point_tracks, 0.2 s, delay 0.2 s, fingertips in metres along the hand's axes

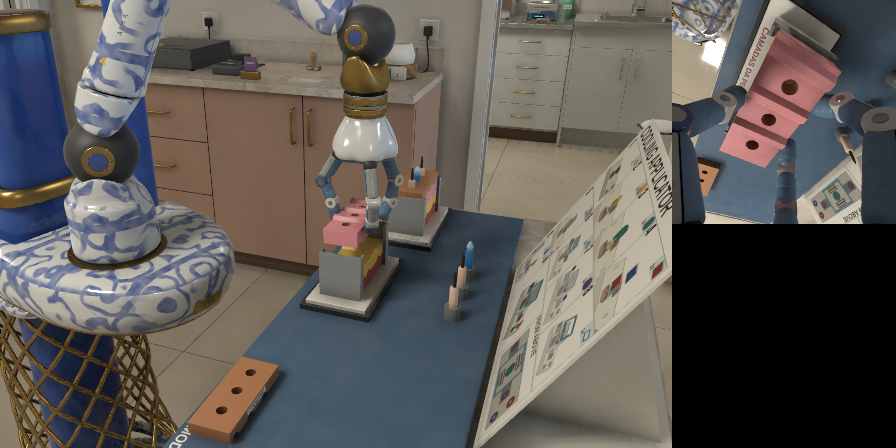R 40 -12 878, 1 91 41, 93 15 -35, 55, tips 0 -42 147, 26 18 145, -25 18 145. Base. Camera 473, 0 -91 -41
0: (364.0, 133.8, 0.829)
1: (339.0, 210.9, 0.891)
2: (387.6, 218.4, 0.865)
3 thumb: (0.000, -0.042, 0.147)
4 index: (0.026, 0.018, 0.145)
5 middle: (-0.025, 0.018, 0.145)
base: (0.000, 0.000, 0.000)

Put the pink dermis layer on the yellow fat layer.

0: (365.8, 136.1, 0.829)
1: (343.8, 213.6, 0.888)
2: (383.1, 220.0, 0.868)
3 thumb: (0.000, -0.029, 0.144)
4 index: (0.022, 0.012, 0.144)
5 middle: (-0.022, 0.012, 0.143)
